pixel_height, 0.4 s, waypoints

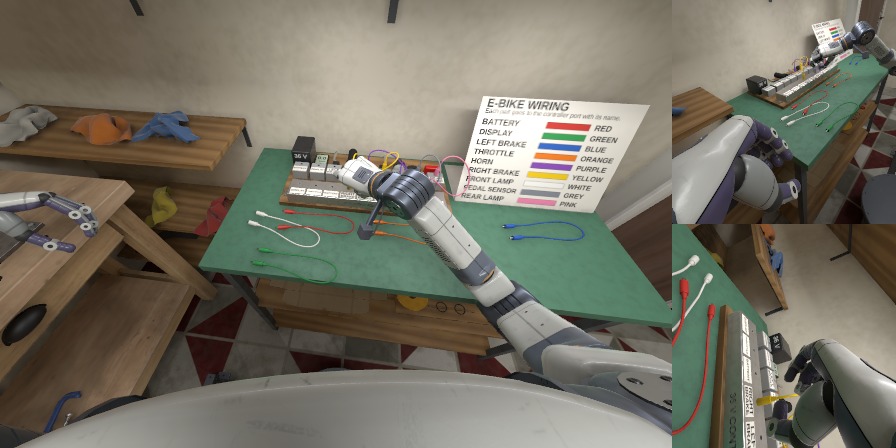R 41 416 453, 1 80 60, -80 -36 49, 13, tips 17 27 107, 17 67 108, 6 43 74, -10 40 66, -21 39 59. L -495 355 241, 50 84 -22, -61 15 -78, 24, tips 15 -28 124, 21 -66 125, 4 -66 125, -12 -67 122, -27 -69 109. Base. Camera 538, 0 79 61, 100 0 0

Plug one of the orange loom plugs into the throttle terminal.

R357193124465527528500i500501499m500500500r500500500l500500500 L076237183500500500499t500500500i500500499m500501500r500500500l500500500 B500500500
